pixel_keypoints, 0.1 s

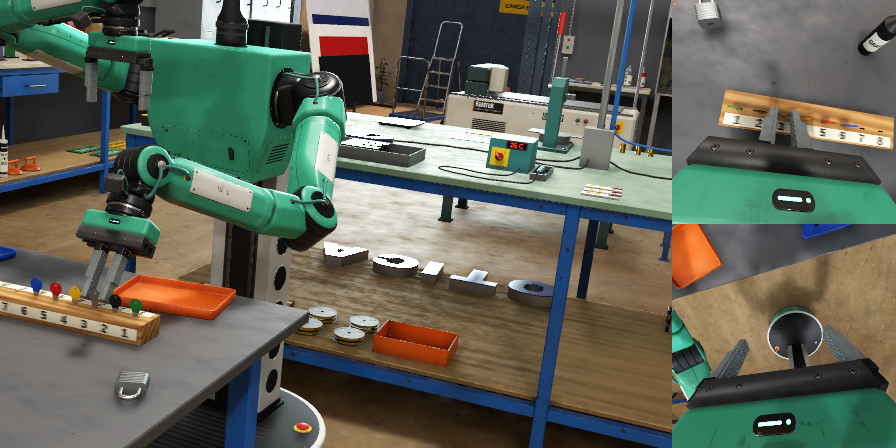R -411 -234 1671, -9 97 24, -91 -18 38, 110. L -355 102 1321, -25 91 -34, -95 -16 28, 19. Camera 499, 9 -97 -24

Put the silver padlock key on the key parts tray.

R285217500310320500255307500 L289483498256590496267593500
